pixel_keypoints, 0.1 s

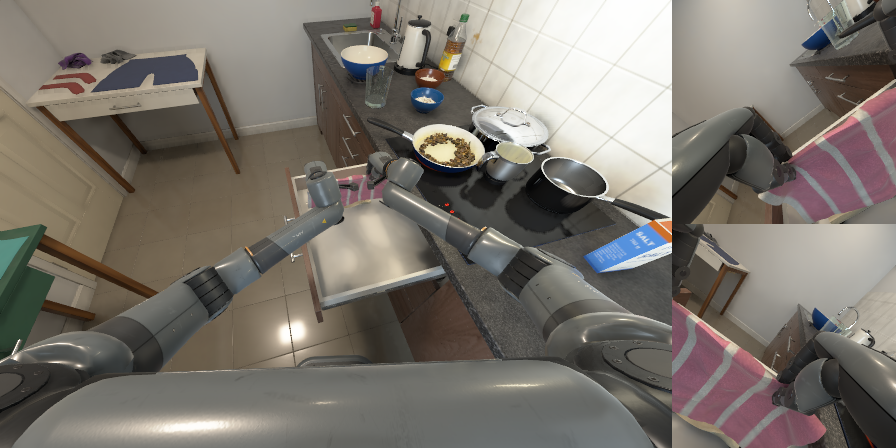R 125 -174 810, -9 27 96, -24 -94 24, 0, tips 16 38 125, 24 51 125, 6 51 125, -13 47 121. L -57 -141 780, -8 26 96, 24 94 -23, 0, tips 17 -39 124, 24 -51 125, 6 -50 125, -13 -48 121. Base. Head -2 55. Camera 1489, 0 -57 -82

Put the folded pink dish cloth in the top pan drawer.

R542406525535437520532427523t504525490i499485494m500494497r500500500 L483420527t503477490i499516493m500507496r500501500 B500500500
